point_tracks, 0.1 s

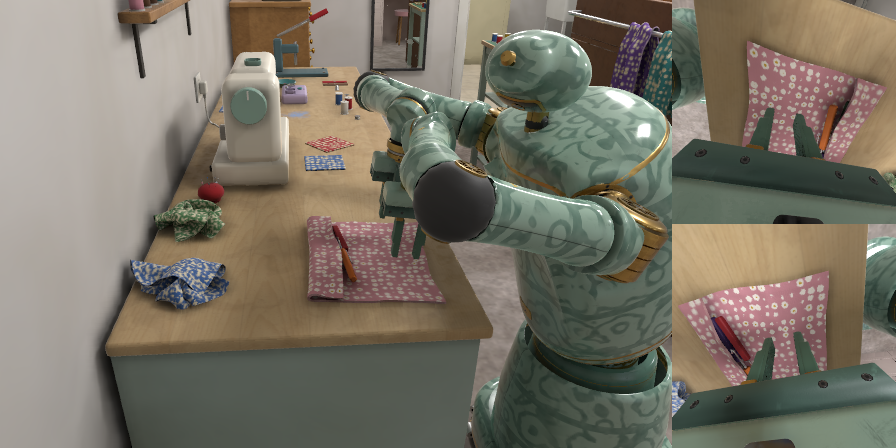R 114 -24 1121, -13 89 45, 99 9 10, 28. L 125 47 986, -12 89 44, -99 -9 -9, 28. Base. Camera 686, 0 -89 -46
0: (401.7, 156.0, 1.067)
1: (379.5, 210.2, 1.118)
2: (402.5, 212.4, 1.123)
10: (417.5, 187.8, 0.933)
11: (391.7, 247.9, 0.983)
12: (417.9, 250.3, 0.988)
base: (0.000, 0.000, 0.000)

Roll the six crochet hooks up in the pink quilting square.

0: (412.5, 159.4, 1.070)
1: (392.9, 214.1, 1.122)
2: (415.9, 215.2, 1.126)
10: (429.9, 191.7, 0.935)
11: (406.9, 252.4, 0.987)
12: (433.2, 253.6, 0.990)
